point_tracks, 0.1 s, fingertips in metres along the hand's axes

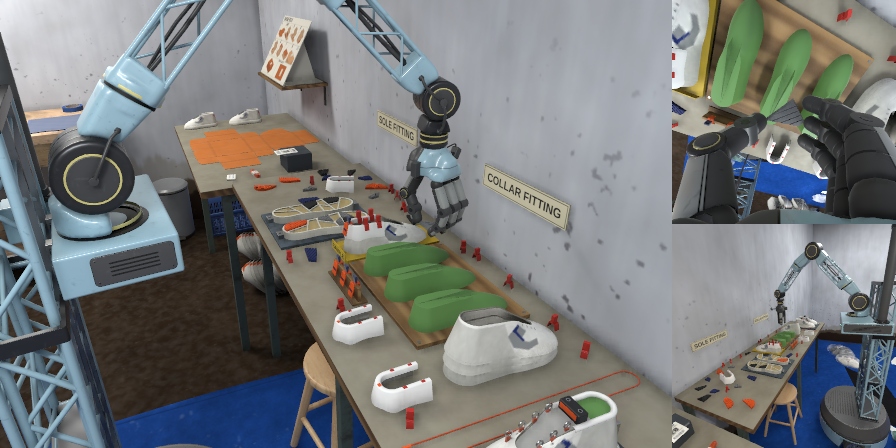R 214 -11 1182, 3 90 43, 68 30 -67, 50, tips 0 -36 176, 30 32 178, 0 38 178, -30 32 178. Base. Camera 717, -3 -90 -44
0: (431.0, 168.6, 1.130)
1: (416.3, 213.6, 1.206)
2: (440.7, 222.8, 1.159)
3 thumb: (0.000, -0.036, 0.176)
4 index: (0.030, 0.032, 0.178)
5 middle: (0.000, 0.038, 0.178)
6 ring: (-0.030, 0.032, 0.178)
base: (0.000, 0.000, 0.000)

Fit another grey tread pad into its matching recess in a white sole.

0: (411.6, 163.5, 1.184)
1: (402.0, 207.4, 1.257)
2: (417.8, 214.9, 1.216)
3 thumb: (0.000, -0.031, 0.175)
4 index: (0.030, 0.033, 0.178)
5 middle: (0.000, 0.031, 0.177)
